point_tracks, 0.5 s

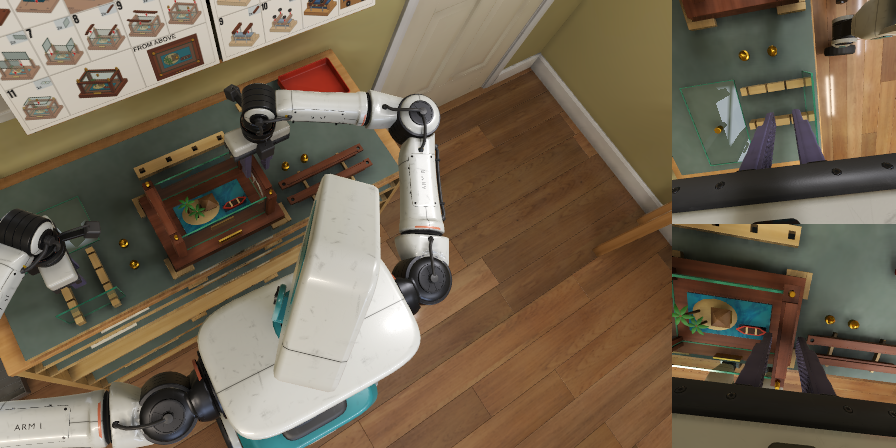R -185 -131 1189, -16 35 92, 84 -44 32, 36. L -529 103 1043, -17 35 92, 51 83 -22, 26. Base. Camera 1237, 17 -35 -92
0: (256.2, 140.3, 1.078)
1: (244.1, 171.2, 1.180)
2: (265.7, 161.3, 1.198)
10: (54.2, 256.7, 0.932)
11: (78.5, 283.5, 1.038)
12: (69.4, 264.2, 1.048)
base: (0.000, 0.000, 0.000)

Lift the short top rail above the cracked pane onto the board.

0: (256.8, 140.8, 1.080)
1: (251.2, 168.4, 1.187)
2: (258.9, 164.9, 1.194)
10: (54.2, 256.7, 0.932)
11: (78.6, 283.5, 1.038)
12: (69.5, 264.2, 1.048)
